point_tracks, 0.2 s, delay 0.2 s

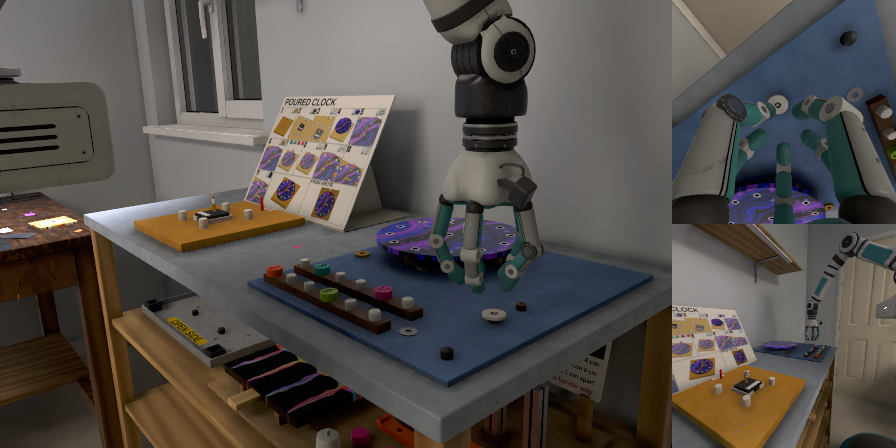R 178 59 672, 4 97 25, -65 -16 74, 40, tips 0 -28 147, 27 -9 147, 16 23 146, -17 22 146, -26 -9 147. Base. Camera 295, -4 -97 -24
0: (487.5, 172.7, 0.642)
1: (506.5, 278.3, 0.650)
2: (464.0, 266.8, 0.694)
3: (0.000, -0.028, 0.147)
4: (0.027, -0.009, 0.147)
5: (0.016, 0.023, 0.146)
6: (-0.017, 0.022, 0.146)
7: (-0.026, -0.009, 0.147)
base: (0.000, 0.000, 0.000)

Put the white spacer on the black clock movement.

0: (495.4, 174.5, 0.635)
1: (514.9, 281.2, 0.642)
2: (471.5, 269.6, 0.686)
3: (0.000, -0.029, 0.146)
4: (0.026, -0.009, 0.147)
5: (0.017, 0.023, 0.146)
6: (-0.016, 0.022, 0.146)
7: (-0.027, -0.009, 0.147)
